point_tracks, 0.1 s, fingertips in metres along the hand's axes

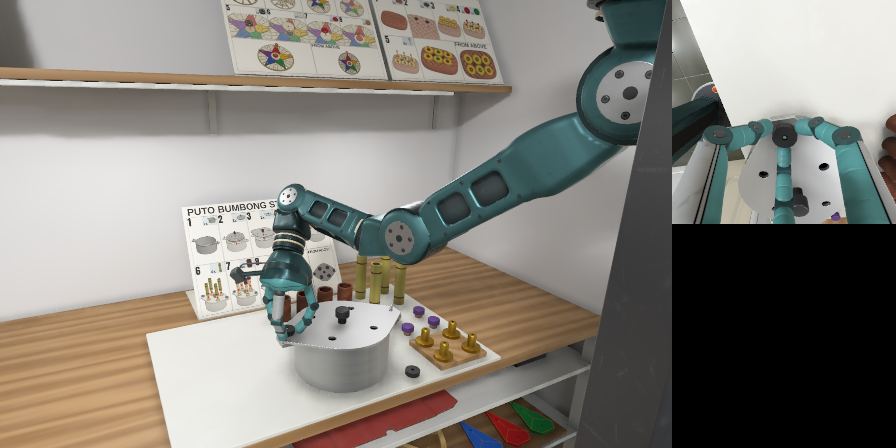R -96 202 882, -3 96 28, 22 -27 94, 31, tips 0 -24 152, 20 12 152, -20 12 152. Base. Camera 573, 2 -96 -28
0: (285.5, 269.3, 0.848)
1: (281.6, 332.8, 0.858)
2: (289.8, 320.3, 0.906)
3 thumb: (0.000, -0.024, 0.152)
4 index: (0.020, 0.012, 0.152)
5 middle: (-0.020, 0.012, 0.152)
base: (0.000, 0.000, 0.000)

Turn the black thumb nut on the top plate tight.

0: (285.7, 269.2, 0.849)
1: (281.4, 329.6, 0.870)
2: (291.0, 322.8, 0.896)
3 thumb: (0.000, -0.020, 0.150)
4 index: (0.015, 0.009, 0.149)
5 middle: (-0.015, 0.009, 0.150)
